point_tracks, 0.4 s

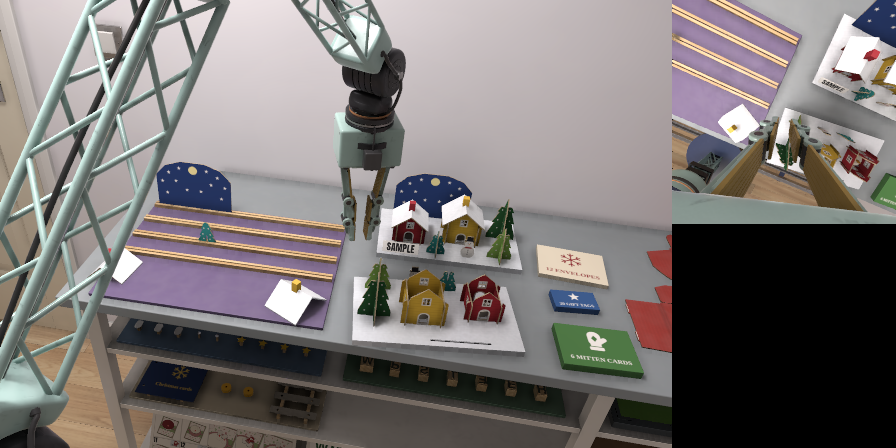R 49 6 1213, -5 81 58, 99 -4 14, 22. Camera 857, 5 -82 -57
0: (363.3, 176.0, 1.143)
1: (348.7, 226.5, 1.209)
2: (368.7, 225.7, 1.216)

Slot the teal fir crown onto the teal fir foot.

0: (319.9, 169.9, 1.171)
1: (308.3, 221.5, 1.231)
2: (326.4, 217.3, 1.248)
